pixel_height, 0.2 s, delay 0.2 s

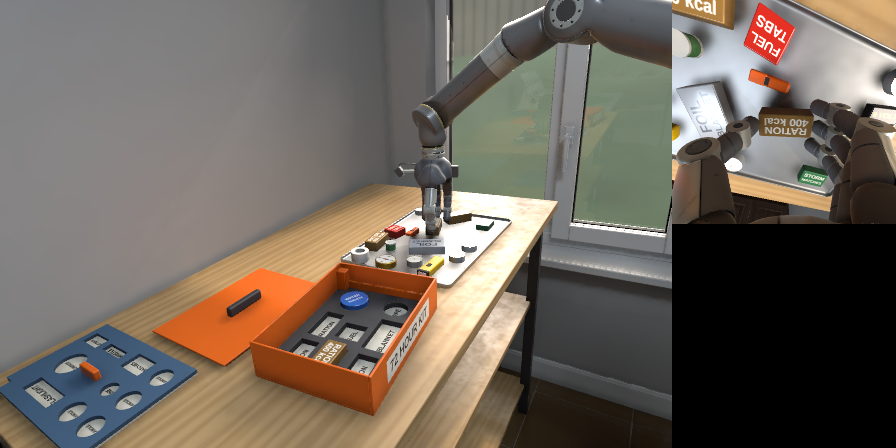R 233 435 1129, 0 100 -1, 34 0 94, 71, tips 0 -46 176, 30 43 177, 0 49 178, -30 42 177. Base. Camera 484, -3 35 94, 100 9 0

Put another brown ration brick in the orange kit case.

R423214086498502501486t500502500i500499500m500494500r500499500
